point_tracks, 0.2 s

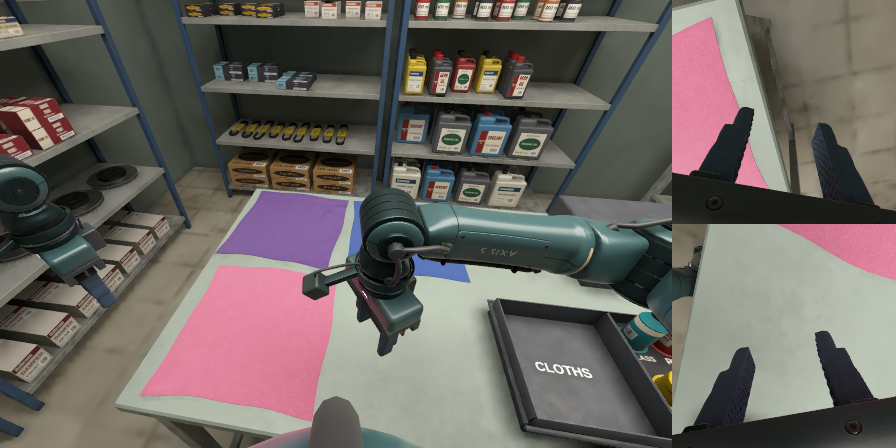R 57 160 434, 0 76 65, -44 -58 69, 49. L -396 112 478, 0 77 64, -83 -36 42, 48. Base. Head 0 40. Camera 546, 0 -77 -64
0: (380.9, 278.3, 0.357)
1: (385.9, 349.4, 0.410)
2: (361.4, 311.0, 0.458)
10: (52.0, 236.9, 0.402)
11: (87.5, 281.0, 0.493)
12: (107.2, 299.6, 0.464)
base: (0.000, 0.000, 0.000)
head: (0.000, 0.697)

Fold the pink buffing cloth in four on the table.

0: (360.0, 290.9, 0.357)
1: (363.6, 361.8, 0.409)
2: (347.7, 319.6, 0.460)
10: (58.1, 246.1, 0.399)
11: (95.9, 286.8, 0.493)
12: (109.4, 310.0, 0.459)
head: (0.000, 0.698)
